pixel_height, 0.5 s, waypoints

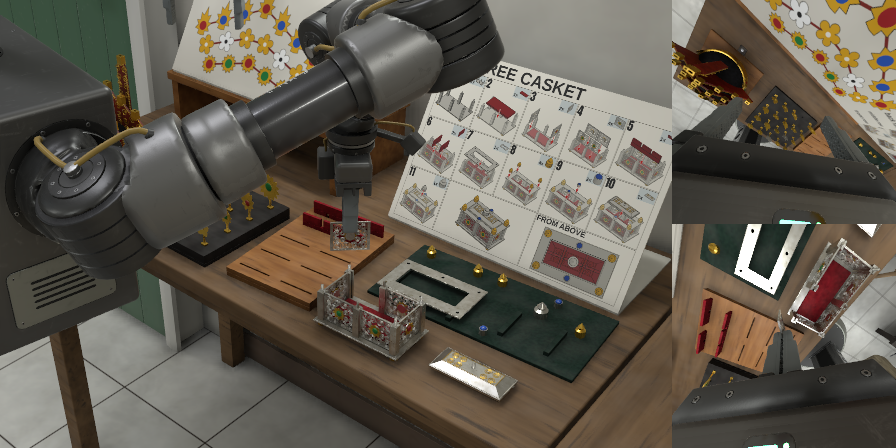R 24 658 1077, 0 100 0, 7 0 -100, 1. L -221 501 1483, 0 100 0, 98 0 -20, 110. Base. Camera 788, 0 52 85, 100 -1 0

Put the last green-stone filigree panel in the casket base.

R365235128500575500499 L204018287
